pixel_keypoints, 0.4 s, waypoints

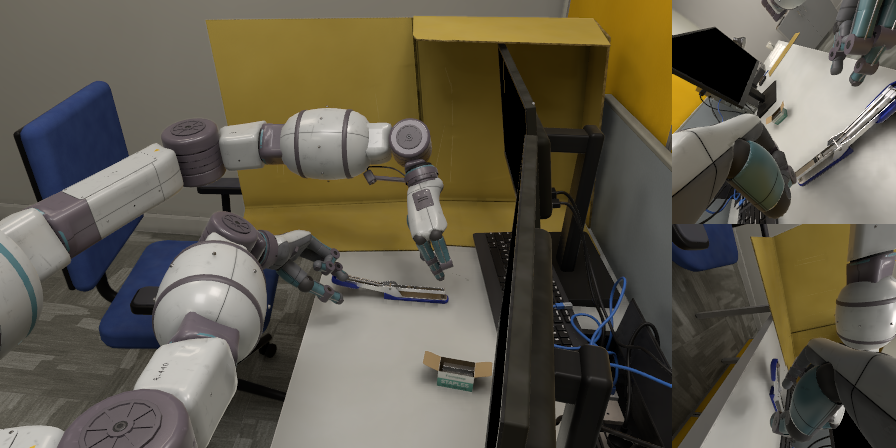R 1 111 1103, 77 58 25, 16 -56 82, 25, tips 21 27 153, 22 90 155, 9 54 93. L 200 88 1150, 35 86 38, 3 -41 91, 0, tips 38 -59 106, 25 -63 155, 8 -55 96. Camera 671, 1 -89 -46

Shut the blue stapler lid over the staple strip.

R450527501499597499503571504t500499500i500500500m500500500 L585483505600561503603568503t491504493i501506498m501500497
